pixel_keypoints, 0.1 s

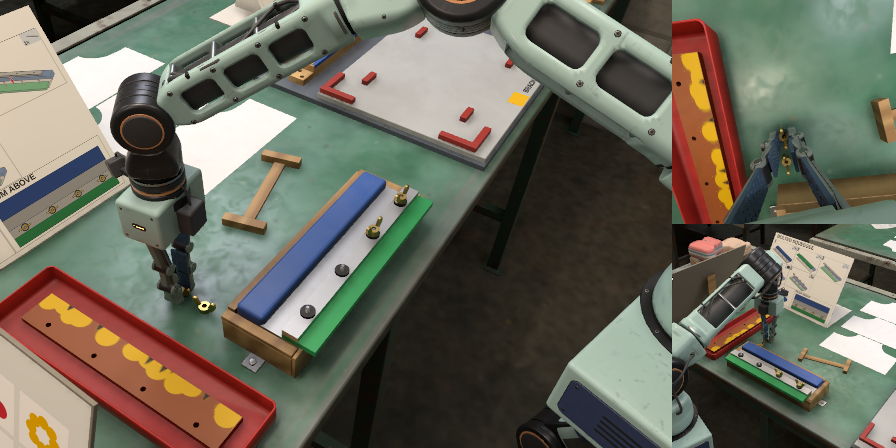R -217 83 862, -5 72 70, 39 -63 67, 15. Base. Camera 1520, 5 -71 -70

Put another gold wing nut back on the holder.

R331491496339592502347577491 B500500500
